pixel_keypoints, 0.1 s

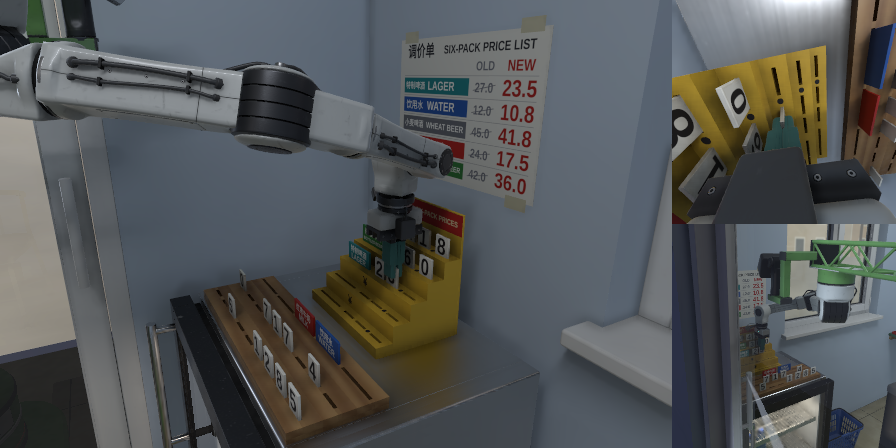R 110 89 936, 0 95 31, -89 15 -43, 4. Base. Camera 492, -1 -95 -30

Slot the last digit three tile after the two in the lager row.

R558480501559568499552570502 B500500500
